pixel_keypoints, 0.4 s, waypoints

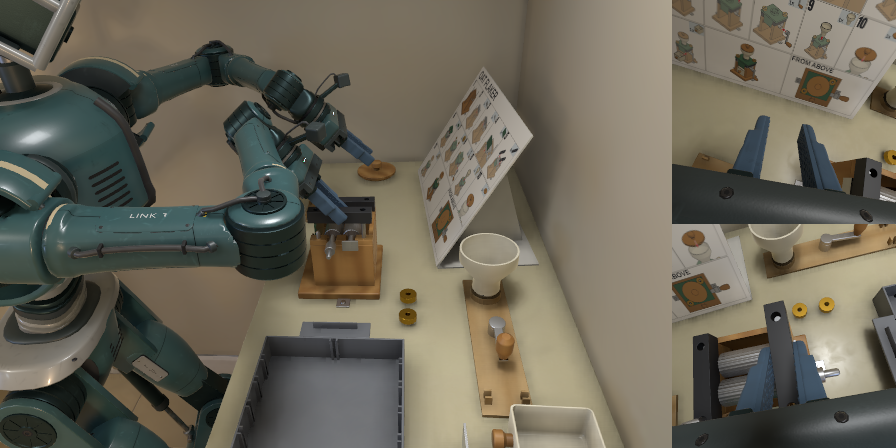R 6 -20 899, 69 65 31, -11 52 -85, 19. L 61 -140 1067, 76 53 36, 4 52 -86, 29. Base. Camera 618, -8 -85 -52

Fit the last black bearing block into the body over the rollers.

R454431516504496506503505524 L483342500530403500528389500 B500500500
